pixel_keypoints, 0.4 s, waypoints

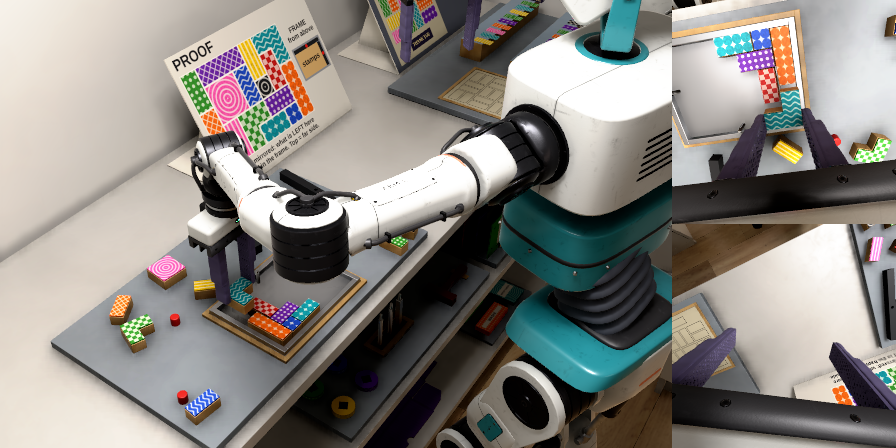R 199 -345 1569, -1 77 64, -92 24 -30, 128. L -165 100 1312, 0 77 64, -59 51 -62, 48. Base. Camera 992, 0 -77 -63

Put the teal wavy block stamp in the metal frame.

L393508501387606503411576499 B500500500
